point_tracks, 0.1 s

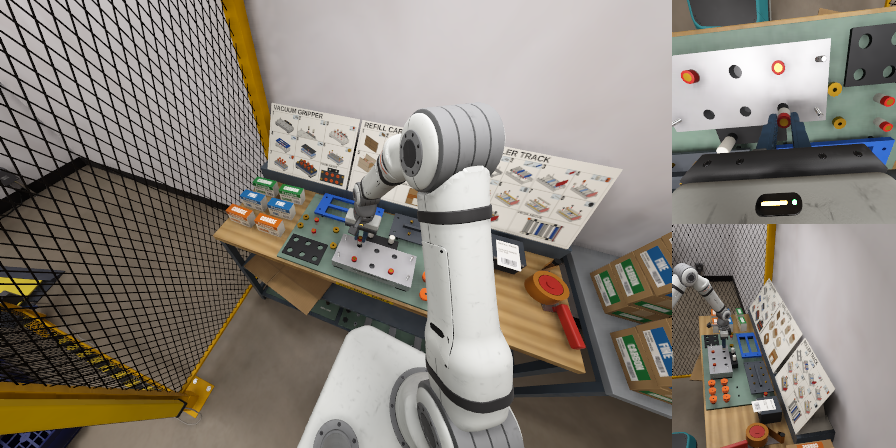R 90 50 826, 0 62 78, -93 -29 23, 18. Base. Camera 1573, 0 -62 -79
0: (362.6, 215.4, 0.732)
1: (364.4, 238.1, 0.821)
2: (354.5, 235.0, 0.830)
base: (0.000, 0.000, 0.000)

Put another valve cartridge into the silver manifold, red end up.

0: (362.7, 217.5, 0.738)
1: (362.1, 239.0, 0.830)
2: (356.9, 237.4, 0.834)
